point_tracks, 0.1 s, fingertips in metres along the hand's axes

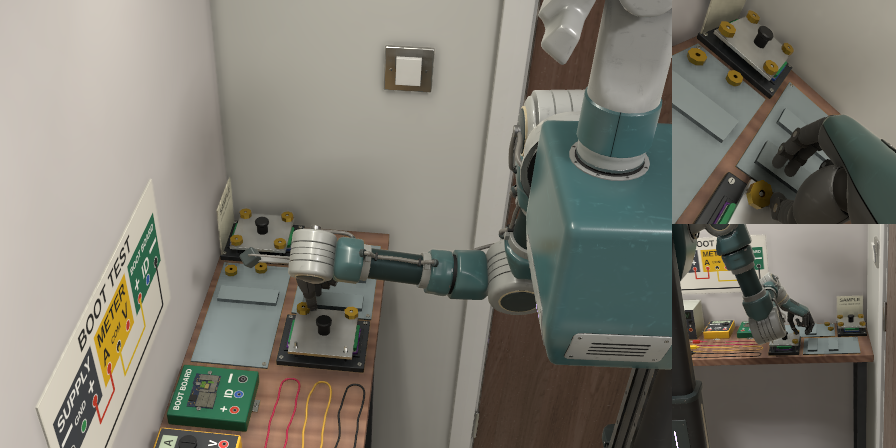R -43 132 1556, 1 77 63, 6 -63 77, 23, tips 11 33 123, 24 70 126, 6 70 126, -10 40 66, -21 39 59. Base. Camera 1108, 0 -79 -62
0: (309.0, 246.4, 1.480)
1: (309.6, 306.2, 1.540)
2: (311.6, 289.4, 1.573)
3 thumb: (0.011, 0.033, 0.123)
4 index: (0.024, 0.070, 0.126)
5 middle: (0.006, 0.070, 0.126)
6 ring: (-0.010, 0.040, 0.066)
7 little: (-0.021, 0.039, 0.059)
base: (0.000, 0.000, 0.000)

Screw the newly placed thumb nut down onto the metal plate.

0: (298.2, 247.4, 1.478)
1: (298.9, 309.5, 1.533)
2: (301.7, 288.3, 1.575)
3 thumb: (0.011, 0.021, 0.125)
base: (0.000, 0.000, 0.001)
